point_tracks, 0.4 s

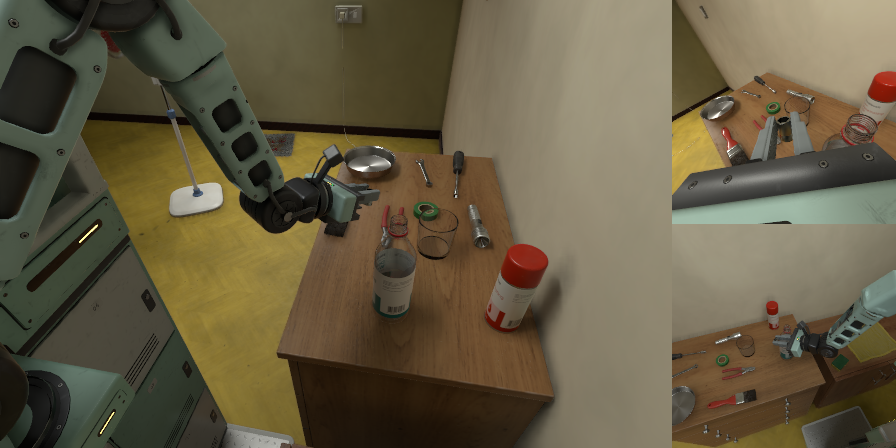R 62 -61 714, 73 -13 67, 65 44 -62, 20. Camera 679, -3 -77 -64
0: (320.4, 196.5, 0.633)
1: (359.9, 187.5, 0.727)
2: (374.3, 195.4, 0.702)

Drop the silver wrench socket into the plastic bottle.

0: (331.9, 211.5, 0.590)
1: (378.7, 184.4, 0.662)
2: (392.1, 192.4, 0.641)
